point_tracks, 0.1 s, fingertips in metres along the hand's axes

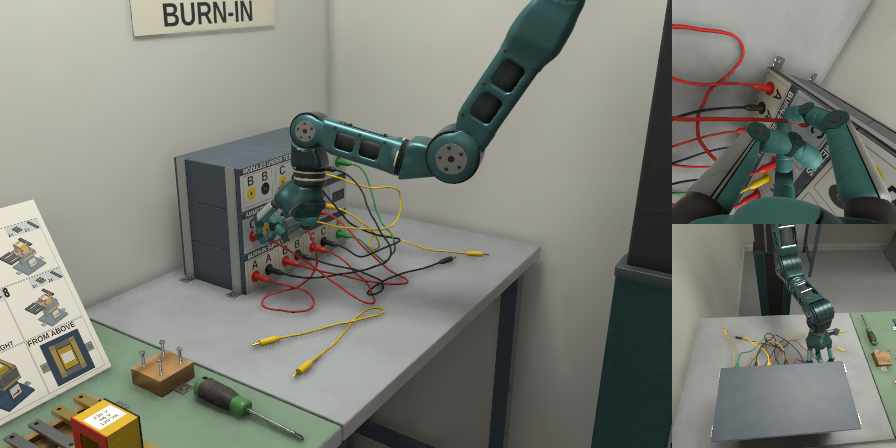R -132 32 1320, -56 65 51, -60 -75 28, 17, tips 0 30 106, 9 5 148, -9 5 148. Base. Camera 1441, -1 -94 -34
0: (300.4, 198.5, 1.258)
1: (272.9, 246.4, 1.315)
2: (262.2, 232.2, 1.325)
3 thumb: (0.000, 0.030, 0.106)
4 index: (0.009, 0.005, 0.148)
5 middle: (-0.009, 0.005, 0.148)
base: (0.000, 0.000, 0.000)

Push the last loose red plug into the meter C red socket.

0: (294.5, 196.5, 1.265)
1: (266.6, 243.7, 1.322)
2: (255.4, 228.0, 1.333)
4 index: (-0.012, -0.007, 0.134)
5 middle: (0.011, -0.006, 0.134)
